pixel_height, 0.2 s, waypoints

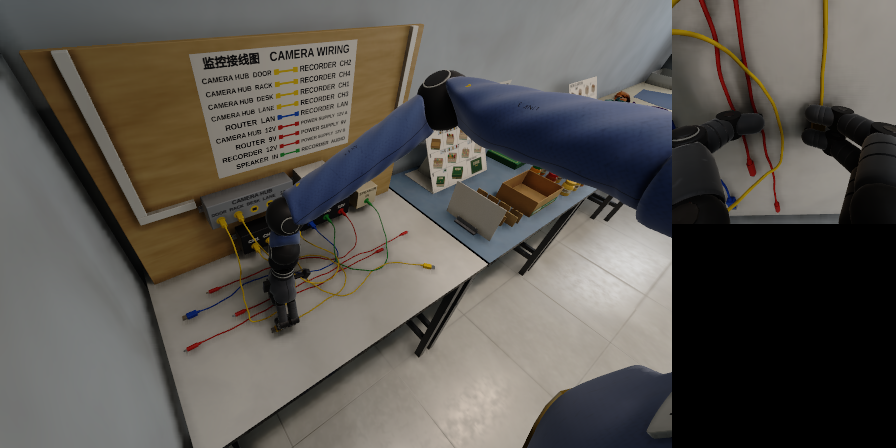R -123 810 483, -11 99 -6, 46 0 -89, 44, tips 0 -34 158, 15 33 160, -15 32 160. Base. Camera 822, 4 68 74, 100 -6 0

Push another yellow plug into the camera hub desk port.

R279314011500500500501t500500500i500500500m500502501 B500500500
